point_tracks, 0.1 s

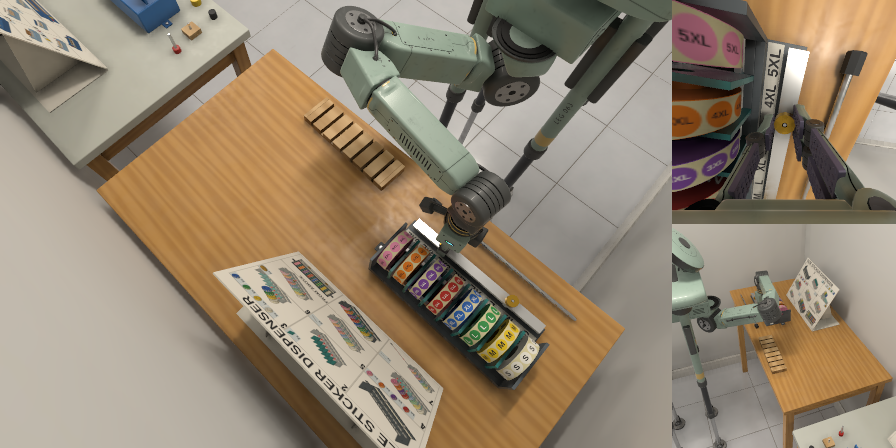R 239 44 885, 3 34 94, 57 -78 26, 23. Base. Camera 904, -3 -34 -94
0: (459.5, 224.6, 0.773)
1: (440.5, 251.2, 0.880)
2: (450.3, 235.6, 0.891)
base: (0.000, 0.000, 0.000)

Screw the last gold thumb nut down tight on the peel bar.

0: (459.0, 224.5, 0.773)
1: (442.6, 246.9, 0.883)
2: (447.4, 239.6, 0.888)
